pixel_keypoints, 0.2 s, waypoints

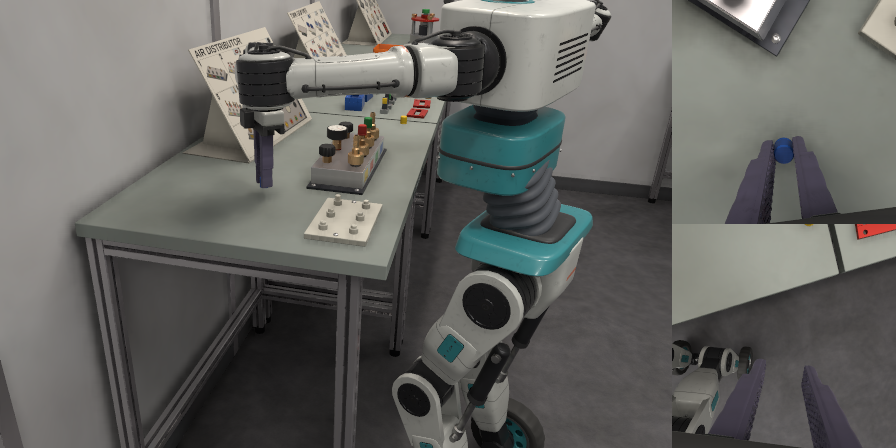R 368 -394 1683, -2 90 43, 63 -32 71, 40. L -156 -97 1340, -3 90 43, 44 40 -80, 20. Base. Camera 1390, 2 -90 -43

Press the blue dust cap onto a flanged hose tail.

R638216500 L434324498437408500433402495 B500500500
